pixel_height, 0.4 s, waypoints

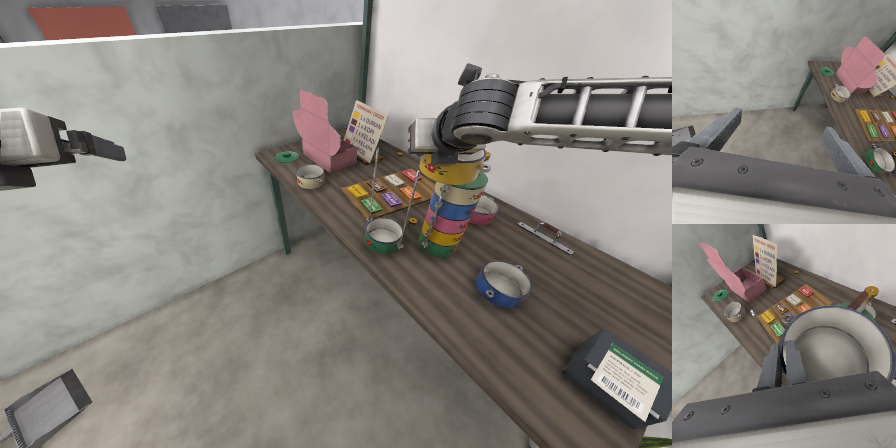R 182 235 484, 2 62 79, 100 0 -2, 8. L -369 166 320, -21 57 79, 97 0 26, 110. Base. Head -5 42. Camera 600, 0 67 74, 100 0 0

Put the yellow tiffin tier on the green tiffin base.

R378135354500499500492 L066157434500500500500 B500500500
